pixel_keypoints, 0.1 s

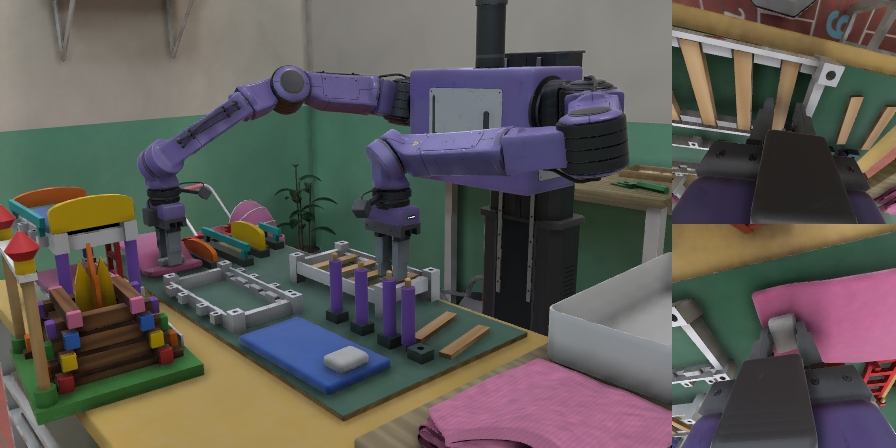R -359 72 1387, 3 97 25, -62 -17 77, 35. L 103 84 1164, 3 97 24, 63 17 -76, 30. Base. Camera 440, -3 -97 -25

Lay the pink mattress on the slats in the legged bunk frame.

R329470501339554503330547499 L554435469569539469542531471 B500500500
